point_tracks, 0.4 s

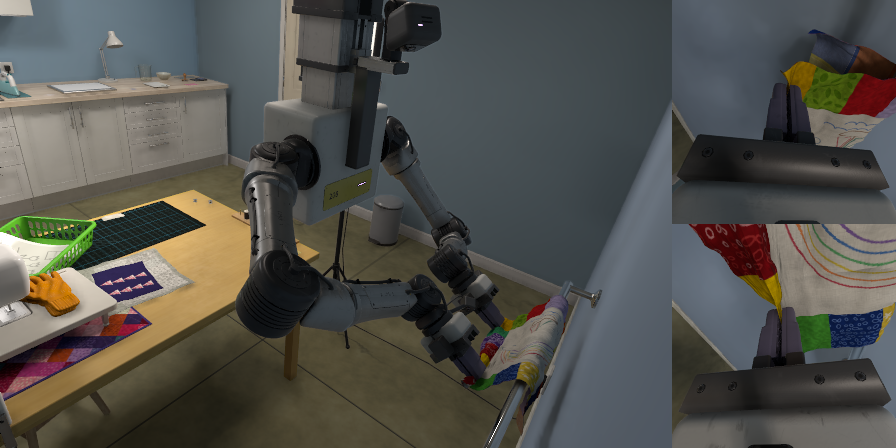R 267 280 792, 62 76 -19, 50 -57 -66, 2. L 377 229 974, 62 76 -19, 50 -56 -66, 2. Base. Camera 946, 9 -89 -46
0: (432.9, 318.3, 0.815)
1: (470.0, 370.8, 0.799)
2: (478.4, 366.9, 0.785)
10: (460.6, 279.7, 0.997)
11: (498.3, 318.0, 0.967)
12: (491.4, 321.7, 0.981)
base: (0.000, 0.000, 0.000)

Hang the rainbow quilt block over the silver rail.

0: (432.8, 318.3, 0.815)
1: (462.8, 374.2, 0.812)
2: (486.2, 363.3, 0.771)
10: (460.6, 279.7, 0.997)
11: (505.0, 314.3, 0.953)
12: (485.3, 325.1, 0.994)
